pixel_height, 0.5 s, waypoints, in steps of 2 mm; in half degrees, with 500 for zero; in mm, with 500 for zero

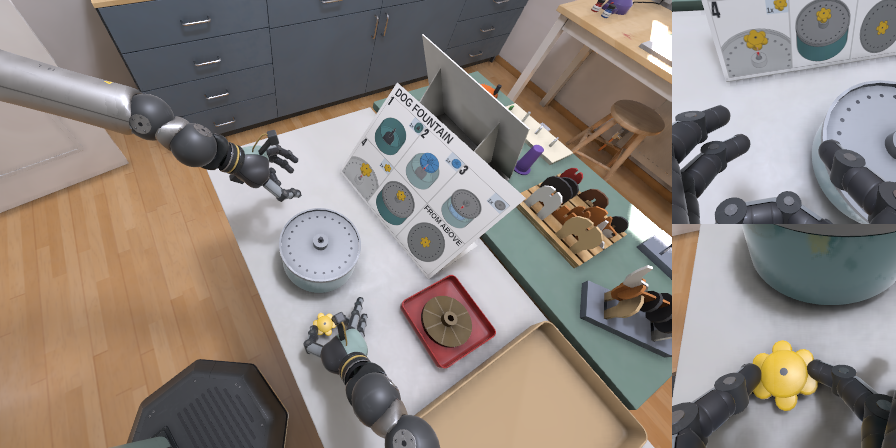R 38 712 152, -31 71 63, 90 1 43, 34, tips 0 -27 144, 23 94 136, 0 25 146, -23 94 137. L -57 579 456, 70 67 24, 30 2 -95, 54, tips 0 37 145, 23 -49 147, 0 -35 147, -23 22 97. Camera 1522, 7 86 51, 100 -9 0

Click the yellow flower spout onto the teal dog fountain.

R326306444500500500485t500531487i500493505m500453473r500496503 L274149475498489499499t500500500i500500500m500500500r500500500
